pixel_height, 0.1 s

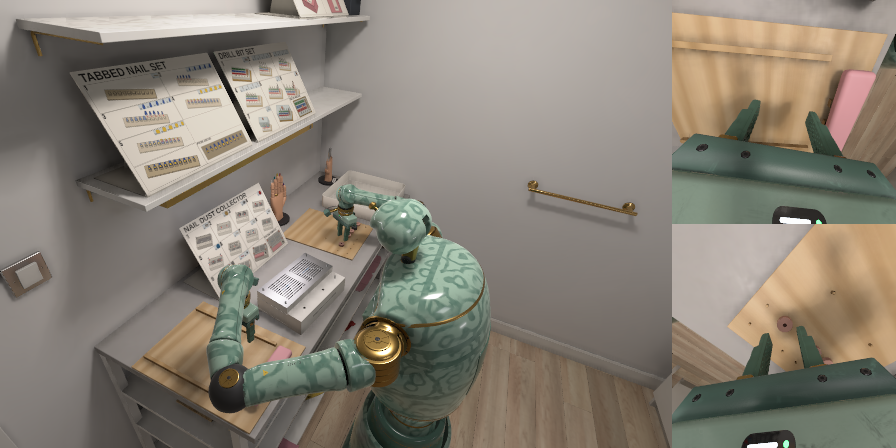R 93 904 1290, -1 100 0, -57 0 82, 36. L -222 865 707, -1 100 0, 84 1 -55, 64. Base. Camera 971, 4 55 84, 100 -7 0

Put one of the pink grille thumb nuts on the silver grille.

R342236058501500500500 L241331107500500500500 B500500500
